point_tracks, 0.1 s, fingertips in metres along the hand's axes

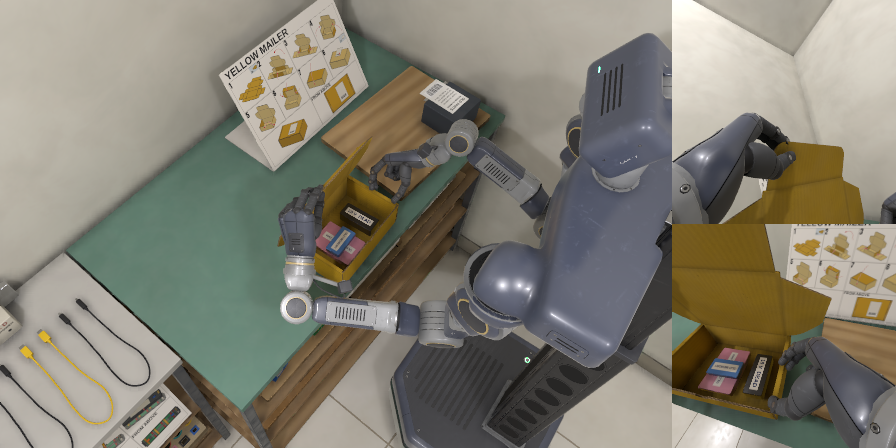R 121 -80 1426, -34 83 44, -74 -53 42, 49, tips 15 15 124, 24 79 125, 7 79 125, -10 40 66, -22 39 59. L -39 -62 1207, 26 -75 60, 25 65 71, 0, tips 22 -44 123, 23 -59 127, 6 -47 122, -10 -43 55, -22 -42 51. Base. Camera 2039, 0 -53 -85
0: (402.8, 147.7, 1.373)
1: (394.7, 197.7, 1.411)
2: (373.0, 183.6, 1.440)
3 thumb: (0.015, 0.015, 0.124)
4 index: (0.024, 0.079, 0.125)
5 middle: (0.007, 0.079, 0.125)
6 ring: (-0.010, 0.040, 0.066)
7 little: (-0.022, 0.039, 0.059)
10: (299.3, 237.6, 1.135)
11: (317.9, 196.9, 1.214)
12: (315.3, 190.3, 1.200)
13 thumb: (0.022, -0.044, 0.123)
14 index: (0.023, -0.059, 0.127)
15 middle: (0.006, -0.047, 0.122)
16 ring: (-0.010, -0.043, 0.055)
17 little: (-0.022, -0.042, 0.051)
base: (0.000, 0.000, 0.000)

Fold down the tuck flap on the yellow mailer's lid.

0: (402.5, 150.2, 1.379)
1: (393.9, 199.4, 1.419)
2: (373.3, 185.9, 1.446)
3 thumb: (0.003, 0.018, 0.123)
5 middle: (0.006, 0.080, 0.125)
10: (304.8, 246.2, 1.151)
11: (321.7, 202.8, 1.225)
12: (320.7, 197.0, 1.208)
13 thumb: (0.016, -0.078, 0.102)
14 index: (0.018, -0.029, 0.111)
15 middle: (0.005, -0.039, 0.117)
